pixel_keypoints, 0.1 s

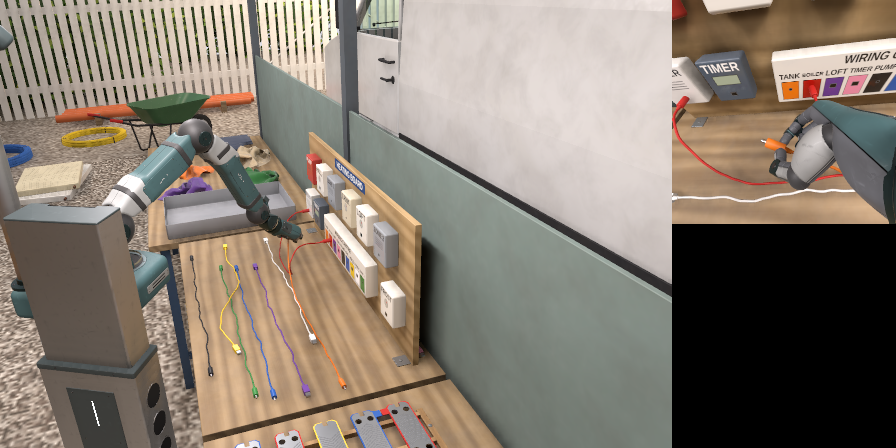R -171 54 1996, -13 40 91, 98 19 6, 2, tips 18 33 107, 19 55 110, 7 44 63. Base. Camera 964, -4 -91 -40

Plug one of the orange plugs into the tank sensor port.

R456497486454514489456515488t501512493i503486490m500500500 B500500500
